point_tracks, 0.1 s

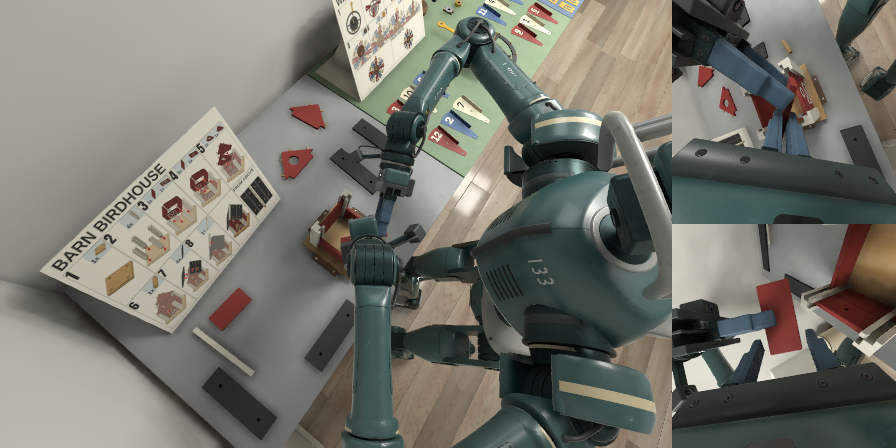R 91 8 676, -23 96 14, 2 -14 99, 59. L 57 30 664, 3 -14 99, 20 97 14, 7. Base. Camera 819, 10 -37 -92
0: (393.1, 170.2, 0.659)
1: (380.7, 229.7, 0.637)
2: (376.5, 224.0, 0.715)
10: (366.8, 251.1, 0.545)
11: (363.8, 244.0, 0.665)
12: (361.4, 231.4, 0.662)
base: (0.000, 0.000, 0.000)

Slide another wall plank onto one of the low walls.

0: (393.3, 169.3, 0.659)
1: (380.9, 228.8, 0.636)
2: (376.6, 223.1, 0.716)
10: (367.0, 251.0, 0.545)
11: (363.6, 242.4, 0.665)
12: (361.8, 232.9, 0.662)
